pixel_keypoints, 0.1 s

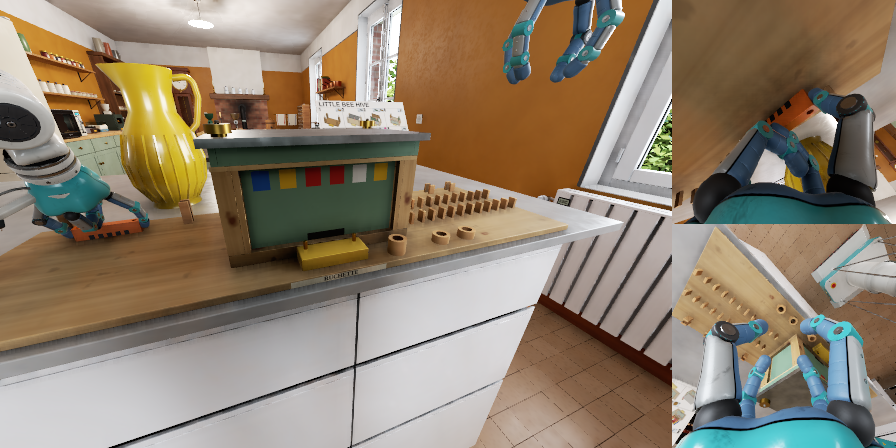R 261 -195 306, -1 91 41, -94 13 -31, 50, tips 0 -32 123, 32 0 123, 0 31 123, -32 0 123. L -407 6 422, -21 62 76, -90 18 -39, 86, tips 0 42 123, -17 0 77, 0 -57 124, 11 0 97. Base. Head -17 24. Camera 207, 0 -91 -41

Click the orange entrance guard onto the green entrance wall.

R743107499722272502683267497t500500500i500500500m500501500r500500500 L219413486230503496298489483t500480495i500500502m500524499r507500488 E501500
